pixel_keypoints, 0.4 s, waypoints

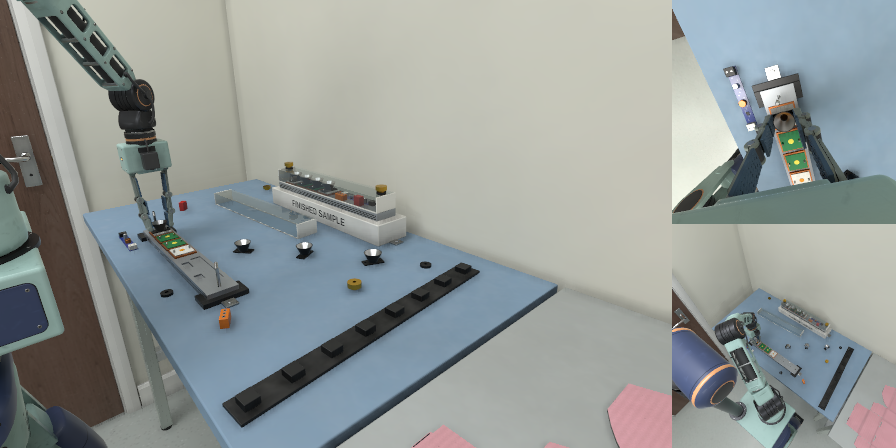R -422 -11 964, 5 94 35, 78 -25 57, 34. Base. Camera 355, -4 -94 -34

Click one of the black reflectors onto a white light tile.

R312417501308496496337486503
